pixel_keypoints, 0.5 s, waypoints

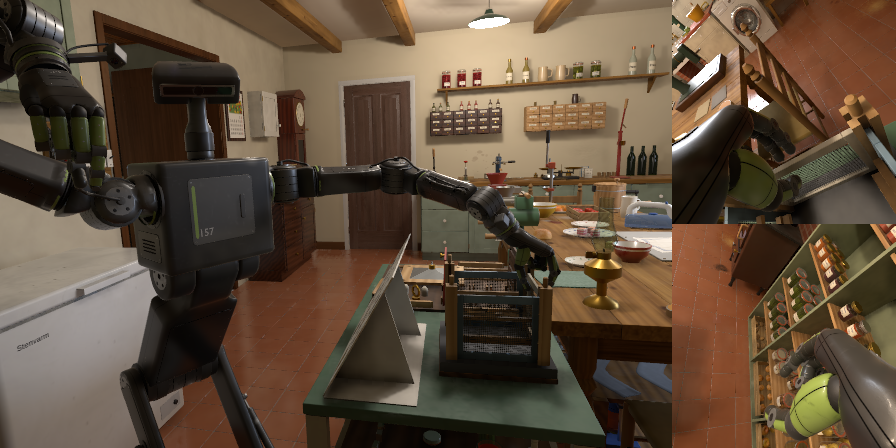R -309 -56 561, 4 98 17, 72 9 -69, 22, tips 15 21 124, 15 72 125, 6 43 74, -10 40 66, -21 39 60. L 461 141 1039, 9 98 15, -98 6 18, 23, tips 15 -28 124, 24 -66 126, 6 -66 125, -10 -41 62, -22 -39 56. Base. Camera 514, -4 -98 -17

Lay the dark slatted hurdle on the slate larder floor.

R239282499247431499258432499t501500500i500500500m500500501r500500500l500499501 L697506498686582498710581497t500500500i500500500m500500500r500500503l500499502 B500499500
